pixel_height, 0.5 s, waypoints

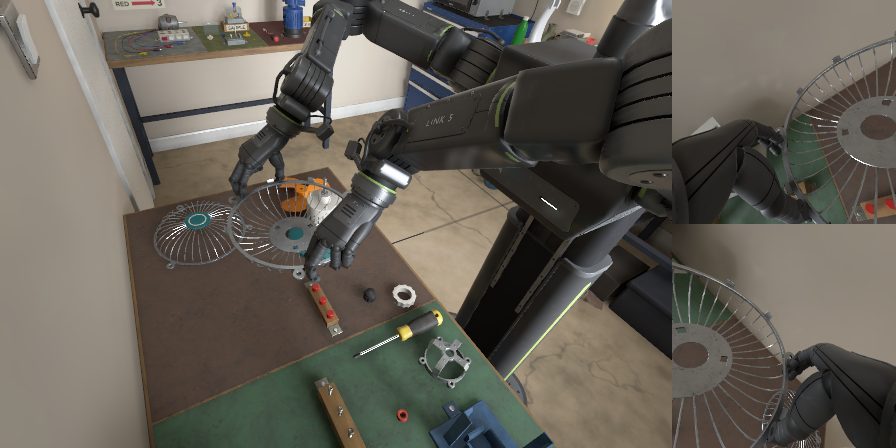R -112 414 529, -1 100 0, -85 -1 -52, 60, tips 5 5 104, 17 79 105, 5 76 105, -8 35 50, -18 34 45. L 20 414 361, -1 100 0, 73 1 68, 67, tips 13 1 104, 20 -79 106, 5 -78 105, -8 -34 56, -18 -33 50. Base. Camera 651, 4 68 73, 100 -6 0

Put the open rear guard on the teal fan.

R278180241500499499503t508497500i503499501m500501500r500500503l500500503 L348245242501499500485t510496501i503503501r500500500l500500500 B500500500
